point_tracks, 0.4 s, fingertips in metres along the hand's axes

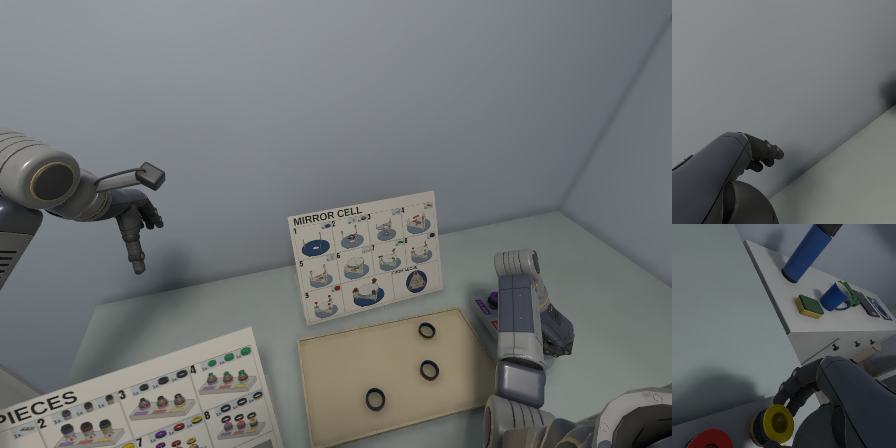R 473 278 690, 0 78 62, 84 34 -43, 31, tips 14 23 124, 24 70 125, 5 68 125, -10 43 56, -22 42 51. L -332 33 519, 0 78 63, 24 61 -76, 96, tips 15 12 123, 21 -106 124, 4 -106 125, -13 -107 122, -28 -104 102. Base. Camera 716, 0 -78 -63
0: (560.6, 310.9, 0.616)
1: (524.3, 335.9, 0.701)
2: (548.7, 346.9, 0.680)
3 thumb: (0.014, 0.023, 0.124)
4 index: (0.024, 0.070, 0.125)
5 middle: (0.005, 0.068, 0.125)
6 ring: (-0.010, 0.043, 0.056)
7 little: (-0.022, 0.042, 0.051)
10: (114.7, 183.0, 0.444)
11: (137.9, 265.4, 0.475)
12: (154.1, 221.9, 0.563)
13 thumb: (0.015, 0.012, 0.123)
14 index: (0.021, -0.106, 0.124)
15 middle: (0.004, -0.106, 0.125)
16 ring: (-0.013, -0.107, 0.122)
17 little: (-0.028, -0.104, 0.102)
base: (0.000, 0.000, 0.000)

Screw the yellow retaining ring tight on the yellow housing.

0: (560.3, 310.4, 0.617)
1: (521.8, 334.3, 0.705)
2: (550.8, 347.3, 0.680)
3 thumb: (0.013, 0.018, 0.124)
4 index: (0.024, 0.074, 0.125)
5 middle: (0.005, 0.074, 0.125)
6 ring: (-0.010, 0.042, 0.056)
7 little: (-0.021, 0.041, 0.051)
10: (115.6, 182.8, 0.444)
11: (138.6, 265.1, 0.475)
12: (154.7, 221.7, 0.563)
